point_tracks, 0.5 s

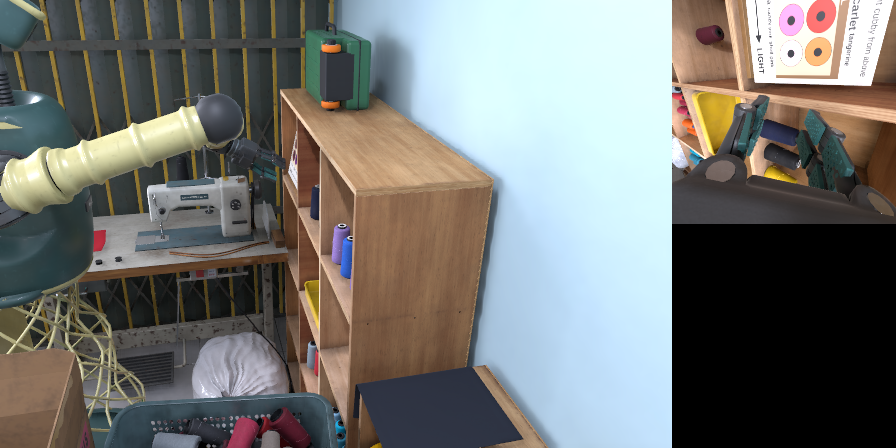R -201 -184 1860, 82 39 41, 56 -66 -50, 49. Base. Camera 1108, 2 -91 -42
0: (243.3, 152.1, 1.811)
1: (270.0, 175.3, 1.877)
2: (280.5, 160.6, 1.843)
base: (0.000, 0.000, 0.000)

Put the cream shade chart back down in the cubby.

0: (240.1, 126.8, 1.877)
1: (266.4, 150.8, 1.936)
2: (276.0, 134.0, 1.915)
